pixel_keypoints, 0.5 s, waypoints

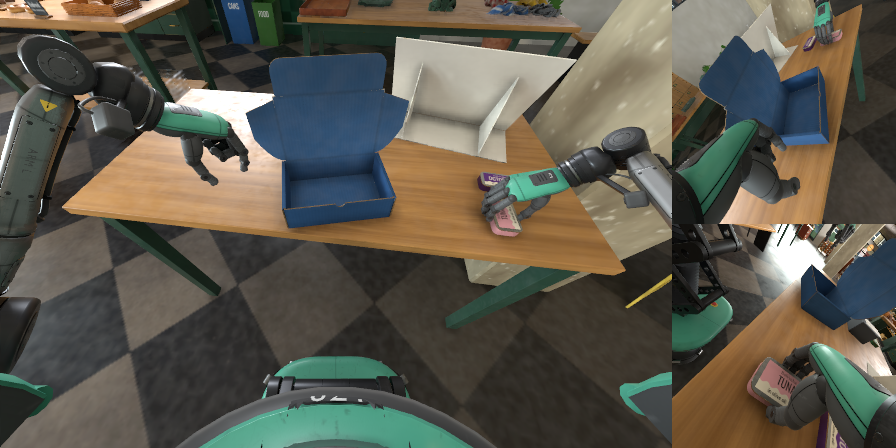R 420 -18 562, 0 58 81, -100 -8 5, 54, tips 16 11 124, 21 80 125, 4 80 125, -13 79 121, -28 76 109. L -207 -100 429, 0 59 81, -78 50 -36, 28, tips 15 -17 124, 15 -77 126, 6 -44 75, -10 -40 66, -21 -39 60. Base. Head 0 46. Camera 1264, 0 -58 -81

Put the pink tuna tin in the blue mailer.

R705393390678460410652458407t500523496i500487498m500493499r500497499l500500500 L360328500379430498405412502t500501500i500500500m500500500r500500499l499500499 B500500500
